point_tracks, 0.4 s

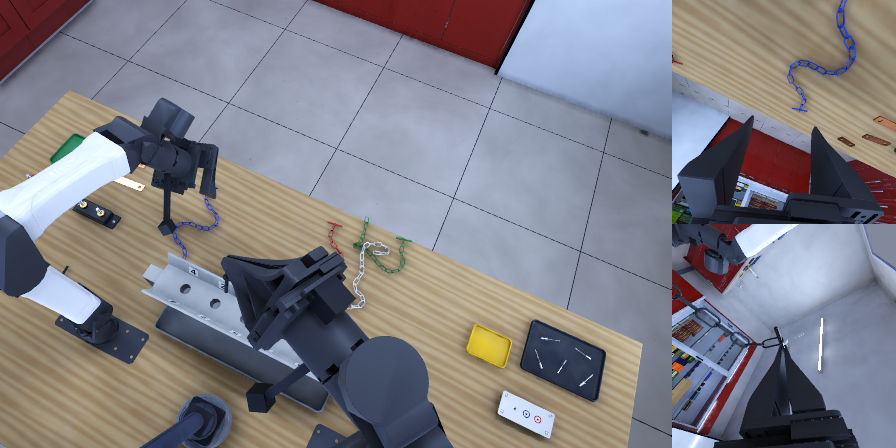R -106 44 451, -66 -72 23, -61 33 -72, 2. L -303 -67 967, 19 12 98, -97 -14 20, 75. Camera 1788, 6 -44 -90
0: (307.0, 359.1, 0.423)
1: (239.2, 261.7, 0.459)
2: (222.0, 270.6, 0.442)
10: (164.8, 180.9, 0.850)
11: (176.3, 189.7, 0.977)
12: (215.7, 195.2, 0.958)

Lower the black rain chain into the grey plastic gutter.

0: (306.9, 359.0, 0.424)
1: (238.3, 262.0, 0.458)
2: (223.0, 269.9, 0.444)
10: (164.8, 180.8, 0.850)
11: (176.3, 189.6, 0.977)
12: (215.7, 195.2, 0.957)
